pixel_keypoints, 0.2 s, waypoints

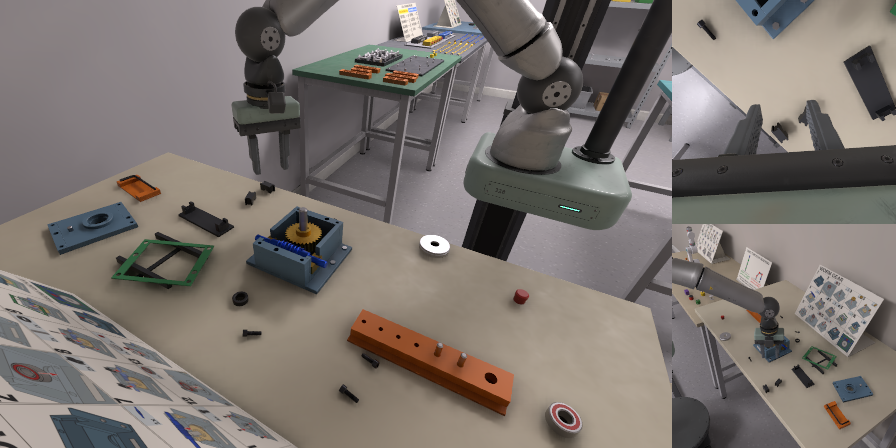R -127 -115 681, -4 81 58, -89 23 -38, 45. Base. Camera 421, 4 -81 -59

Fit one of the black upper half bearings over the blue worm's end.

R424319624438397616420408609 B500500500
